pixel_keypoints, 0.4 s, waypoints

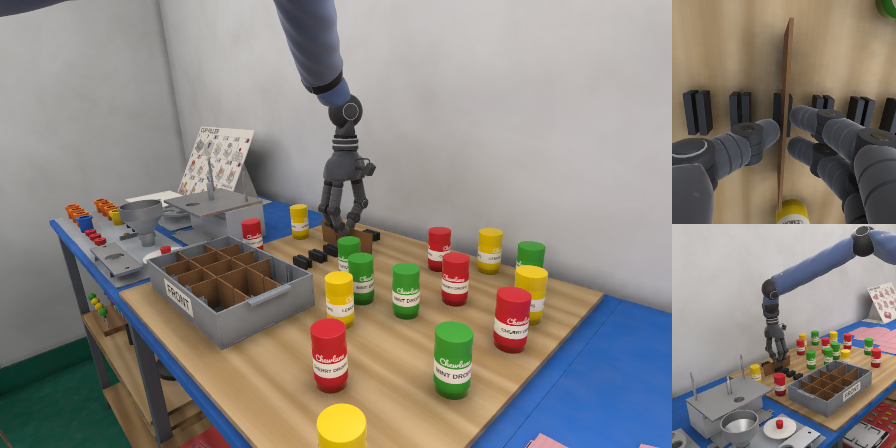R 22 1 977, 0 96 28, -75 19 -64, 7, tips 0 -15 176, 15 14 178, -15 14 178. Base. Camera 388, -5 -95 -32

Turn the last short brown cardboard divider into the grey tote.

R508428501511501499505503504t500507500i500493500m500493500 B500500500
